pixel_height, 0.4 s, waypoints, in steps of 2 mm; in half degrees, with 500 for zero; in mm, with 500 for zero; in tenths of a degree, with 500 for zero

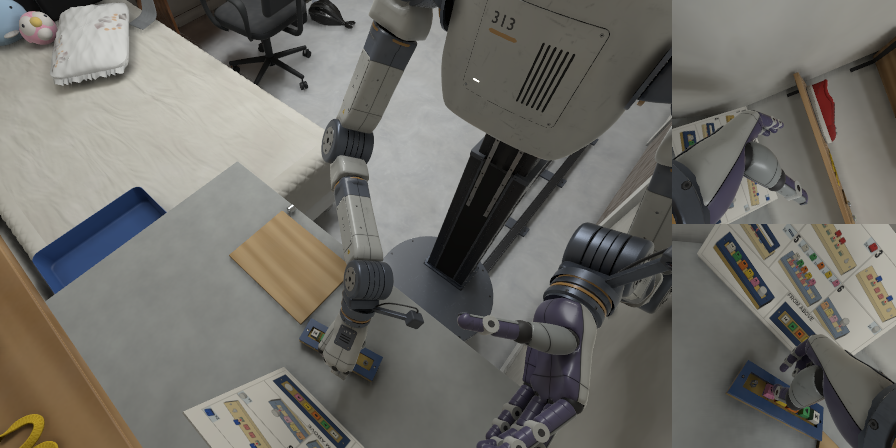R 1 813 167, 0 100 -1, -48 -1 -88, 10, tips 14 29 124, 15 66 126, 6 43 74, -10 40 66, -22 39 59. L 129 383 57, -97 -14 -18, -14 -26 96, 96, tips 15 12 123, 21 -106 124, 4 -106 125, -13 -107 122, -28 -104 102. Base. Camera 1642, -3 85 53, 100 3 0

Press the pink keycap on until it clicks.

R347360412501500500501t502499501i499501499m500500500r500500500l501500500 L481387628500500500500 B500500500
